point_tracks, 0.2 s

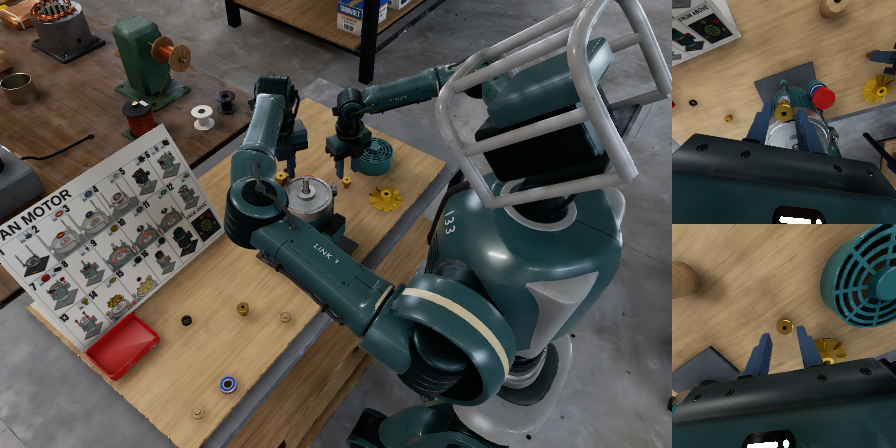R 29 -143 1312, -3 65 76, 82 -42 38, 35. L -119 -109 1070, -3 65 76, 93 -27 27, 34. Base. Camera 979, 3 -65 -76
0: (348.2, 133.9, 1.221)
1: (337.5, 173.2, 1.302)
2: (354.6, 165.4, 1.323)
10: (276.8, 129.0, 0.979)
11: (291.8, 169.9, 1.078)
12: (268.1, 175.9, 1.063)
base: (0.000, 0.000, 0.000)

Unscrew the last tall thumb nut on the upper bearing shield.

0: (348.3, 133.8, 1.221)
1: (337.5, 173.2, 1.302)
2: (354.6, 165.4, 1.323)
10: (276.8, 128.9, 0.979)
11: (284.4, 171.5, 1.073)
12: (275.7, 174.0, 1.068)
